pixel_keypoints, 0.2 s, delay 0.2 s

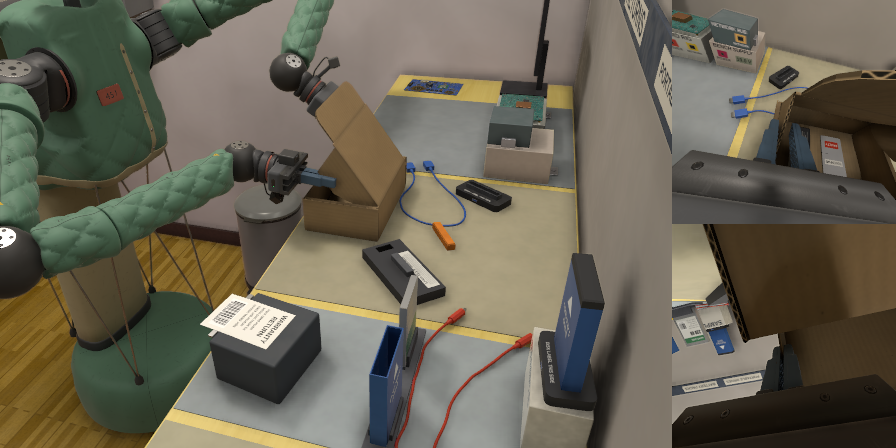R -10 -90 1231, 94 22 -25, 32 -52 79, 2. L 55 -231 1395, 80 59 5, -33 52 -79, 16. Base. Camera 711, -4 -84 -54

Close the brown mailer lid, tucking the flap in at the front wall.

R442418500493437502496432498 L476288499512340499518331499 B500500500
